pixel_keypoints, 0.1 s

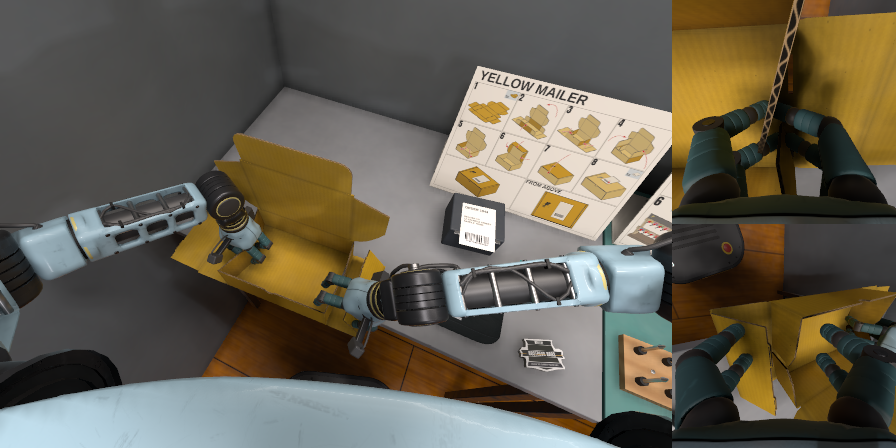R 9 157 593, -46 27 84, -80 -54 -27, 76, tips 19 -48 130, 19 44 127, -19 45 127, -19 -45 128. L -203 66 726, 1 53 85, -91 -35 23, 0, tips 18 -7 122, 19 -19 126, -19 -7 121, -19 7 121. Base. Head 6 59. Camera 1468, 0 -52 -86

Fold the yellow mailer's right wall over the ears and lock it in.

R559673438544682465491633443t500484504i500520503m500520504r500480503 L402505516412540514419545514t500484486i501520494m500508496r500491496 E501500
